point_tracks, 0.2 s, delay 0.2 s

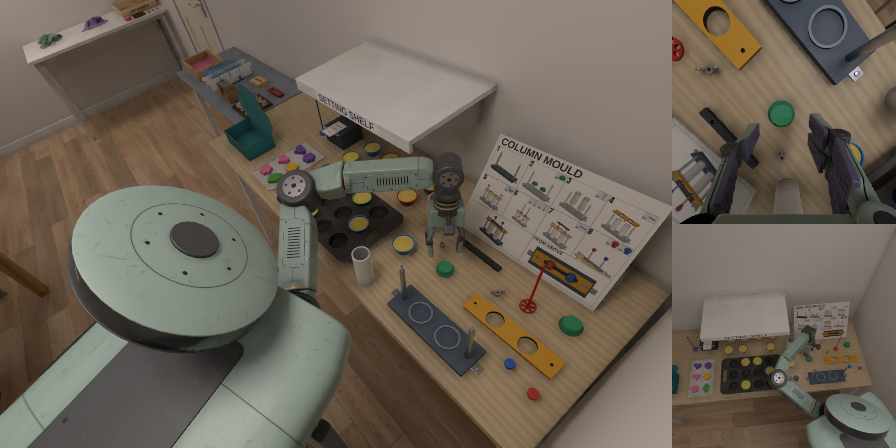R 298 63 1023, 15 75 64, -98 3 19, 62. Base. Camera 1764, -18 -66 -73
0: (445.2, 212.1, 0.946)
1: (459.2, 245.6, 1.015)
2: (428.3, 246.3, 1.031)
base: (0.000, 0.000, 0.000)

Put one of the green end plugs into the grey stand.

0: (448.3, 219.3, 0.964)
1: (462.4, 251.6, 1.032)
2: (432.0, 252.8, 1.047)
